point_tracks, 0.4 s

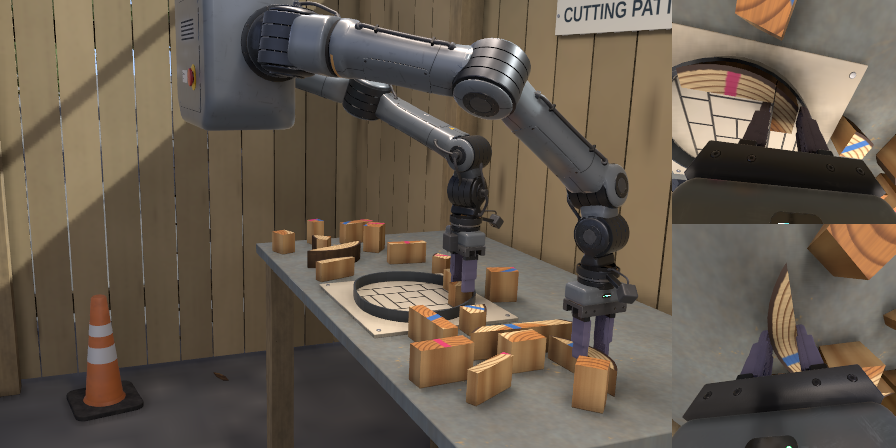R 440 219 1238, -1 98 21, -93 7 -37, 35. L 279 131 1577, -1 98 21, 33 20 -92, 37. Base. Camera 520, 1 -98 -21
0: (595.7, 283.3, 1.212)
1: (602.1, 347.8, 1.248)
2: (576.7, 352.0, 1.228)
10: (464.3, 229.2, 1.551)
11: (468.1, 286.1, 1.550)
12: (455.3, 278.8, 1.603)
base: (0.000, 0.000, 0.000)

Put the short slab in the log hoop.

0: (598.0, 254.3, 1.202)
1: (602.6, 320.4, 1.236)
2: (580.7, 323.7, 1.219)
10: (464.4, 214.2, 1.554)
11: (467.8, 271.1, 1.552)
12: (455.8, 264.3, 1.606)
